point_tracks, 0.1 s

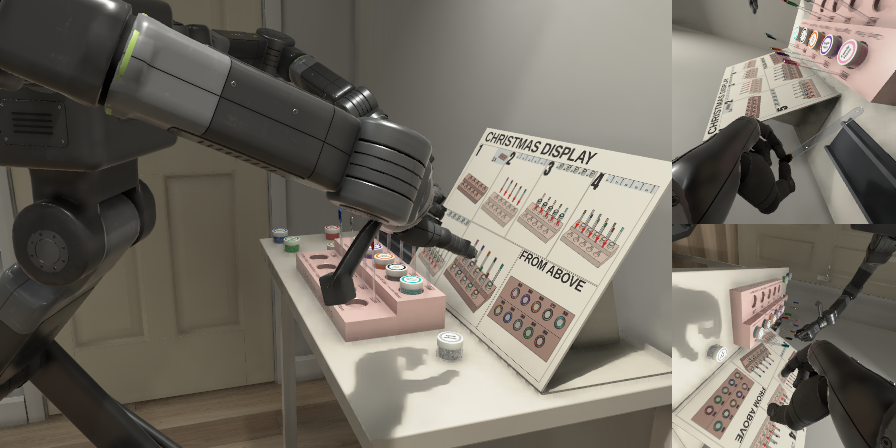R 128 22 641, 77 38 52, -47 -23 85, 25, tips 15 19 125, 15 75 126, 6 43 74, -10 40 66, -21 39 59. L 174 -67 1129, 60 74 30, -25 -19 95, 0, tips 18 -37 106, 19 -57 107, 7 -45 63, -10 -42 56, -22 -42 51. Base. Camera 367, 0 -96 -26
0: (369.9, 200.2, 0.578)
1: (460.8, 247.6, 0.621)
2: (435.3, 237.3, 0.660)
3: (0.015, 0.019, 0.125)
4: (0.015, 0.075, 0.126)
5: (0.006, 0.043, 0.074)
6: (-0.010, 0.040, 0.066)
7: (-0.021, 0.039, 0.059)
10: (387.6, 142.5, 1.093)
11: (420.1, 188.9, 1.139)
12: (424.0, 190.2, 1.120)
13: (0.018, -0.037, 0.106)
14: (0.019, -0.057, 0.107)
15: (0.007, -0.045, 0.063)
16: (-0.010, -0.042, 0.056)
17: (-0.022, -0.042, 0.051)
base: (0.000, 0.000, 0.000)

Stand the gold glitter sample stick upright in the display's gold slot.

0: (369.4, 199.9, 0.578)
1: (460.5, 247.2, 0.621)
2: (434.8, 236.9, 0.660)
5: (0.006, 0.044, 0.075)
10: (372.0, 139.6, 1.074)
11: (412.2, 180.3, 1.121)
12: (416.0, 181.6, 1.102)
13: (0.019, -0.043, 0.103)
14: (0.020, -0.053, 0.105)
15: (0.007, -0.044, 0.063)
17: (-0.021, -0.041, 0.052)
